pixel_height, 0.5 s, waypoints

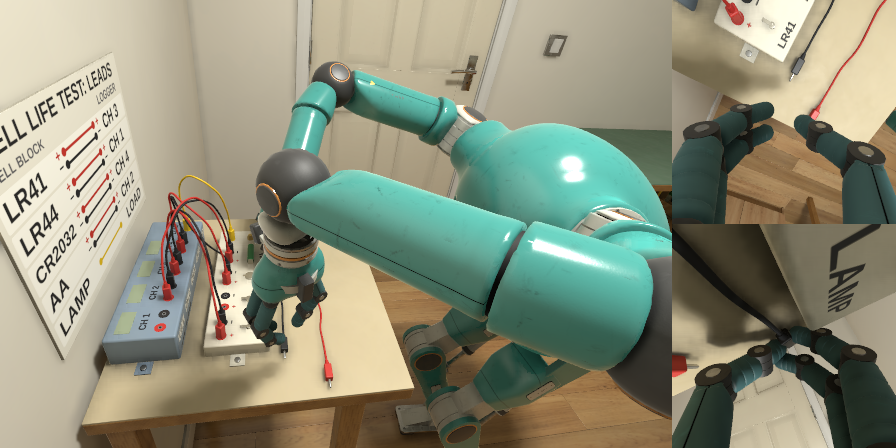R -100 508 761, -16 65 75, -94 -33 9, 0, tips 0 -6 143, 12 13 147, -12 -2 142. L -34 400 350, -4 99 14, 82 -5 58, 18, tips 0 18 146, 12 -17 147, -12 -17 146. Base. Camera 526, 5 55 83, 100 -8 0

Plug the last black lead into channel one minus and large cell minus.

R277218028499500499500t500525484i500471485m500488492 L285323124499500500501t500499500i500500500m500501500 B500500500
